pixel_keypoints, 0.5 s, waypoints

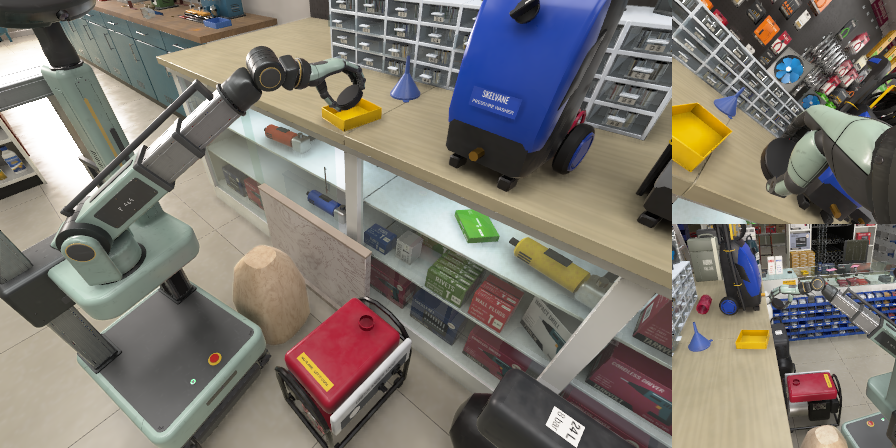R 29 -332 873, 58 46 67, 63 -78 -2, 59, tips 15 9 124, 21 83 125, 4 84 126, -13 80 121. Camera 1437, -4 -74 -67

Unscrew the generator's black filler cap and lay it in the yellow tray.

R482218545496287556516266539t500519498i499491499m500492499r500497500
